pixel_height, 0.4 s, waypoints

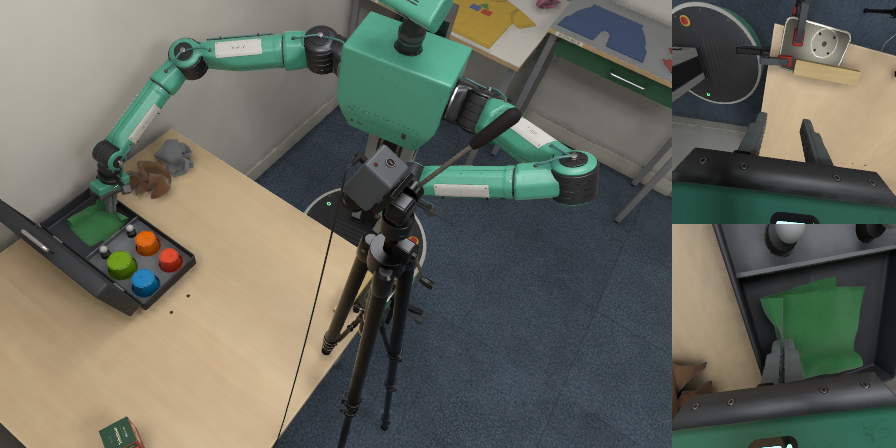R -575 1383 997, -15 96 -22, -55 -27 -79, 3. L 255 1172 852, -17 98 5, -54 -4 -84, 43. Base. Camera 1418, 9 81 58, 99 -11 0

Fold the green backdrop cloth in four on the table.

R107205052499500501501 L381222246500500500500 B499500500
